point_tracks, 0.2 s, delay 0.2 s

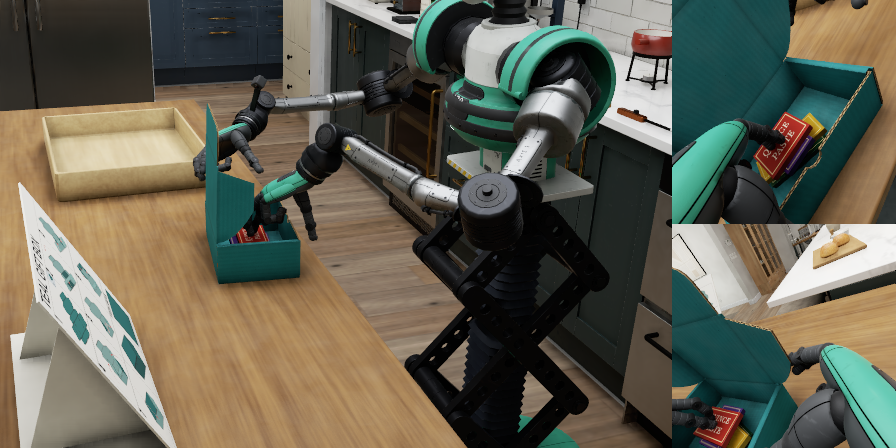R -217 -110 1757, 26 77 -59, -95 9 -29, 96, tips 15 -12 123, 24 106 124, 6 106 125, -10 40 66, -21 39 60. L -101 15 1616, -2 92 38, 98 10 -18, 96, tips 15 12 123, 24 -106 124, 6 -107 125, -10 -40 66, -22 -40 59. Base. Camera 1552, 2 -92 -39
0: (219.4, 128.5, 1.828)
1: (257.2, 167.4, 1.774)
2: (201.7, 171.6, 1.740)
3: (0.015, -0.012, 0.123)
4: (0.024, 0.106, 0.124)
5: (0.006, 0.106, 0.125)
6: (-0.010, 0.040, 0.066)
7: (-0.021, 0.039, 0.060)
10: (281.4, 170.7, 1.570)
11: (311.3, 233.7, 1.605)
12: (252.1, 227.7, 1.626)
13: (0.015, 0.012, 0.123)
14: (0.024, -0.106, 0.124)
15: (0.006, -0.107, 0.125)
16: (-0.010, -0.040, 0.066)
17: (-0.022, -0.040, 0.059)
base: (0.000, 0.000, 0.000)

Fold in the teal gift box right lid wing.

0: (236.4, 129.3, 1.823)
1: (275.1, 168.1, 1.770)
2: (219.8, 172.6, 1.735)
5: (0.006, 0.107, 0.126)
6: (-0.010, 0.040, 0.065)
10: (278.9, 176.4, 1.574)
11: (311.8, 237.8, 1.608)
12: (252.8, 234.4, 1.631)
13: (0.015, 0.012, 0.124)
14: (0.024, -0.106, 0.125)
15: (0.006, -0.108, 0.127)
